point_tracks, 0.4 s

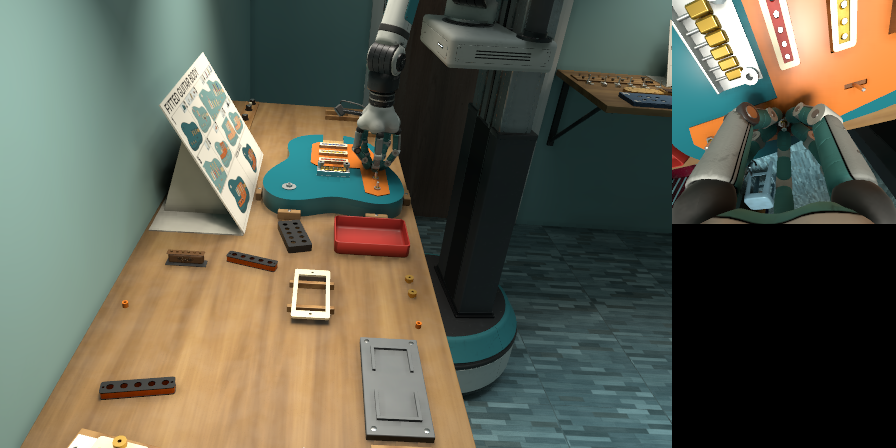R 94 -148 1384, -7 87 49, 94 -10 32, 19, tips 0 -17 147, 16 -5 146, 10 14 147, -10 14 147, -17 -5 147. Base. Camera 600, 7 -87 -49
0: (378.8, 114.9, 1.325)
1: (366.0, 162.7, 1.378)
2: (380.7, 161.7, 1.390)
3: (0.000, -0.017, 0.147)
4: (0.016, -0.005, 0.146)
5: (0.010, 0.014, 0.147)
6: (-0.010, 0.014, 0.147)
7: (-0.017, -0.005, 0.147)
base: (0.000, 0.000, 0.000)

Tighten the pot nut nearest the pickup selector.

0: (378.8, 115.1, 1.326)
1: (368.1, 164.3, 1.373)
2: (378.7, 160.7, 1.397)
6: (-0.010, 0.014, 0.146)
7: (-0.017, -0.005, 0.146)
